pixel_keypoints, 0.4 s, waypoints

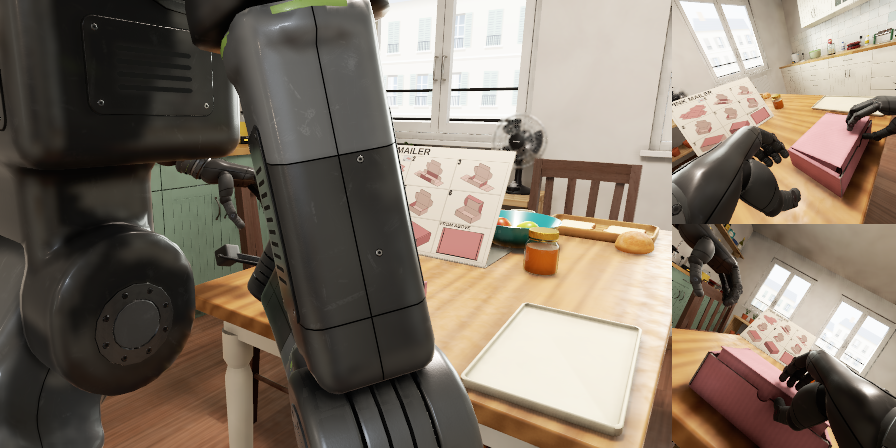R -8 97 784, 15 62 77, 35 -76 55, 26, tips 15 36 120, 21 77 125, 4 77 126, -13 79 122, -28 80 109. L -157 -13 937, 36 93 -10, -90 32 -29, 45, tips 15 -17 125, 21 -77 125, 4 -77 125, -12 -78 122, -27 -79 109. Base. Camera 353, 1 -97 -22

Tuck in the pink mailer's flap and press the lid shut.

R479543513481647490502572528t512449500i500500500m500500500r500499500l500500500 L398406505404496506433483504t500500500i500500500m500500500r500500500l500500500 B500500501
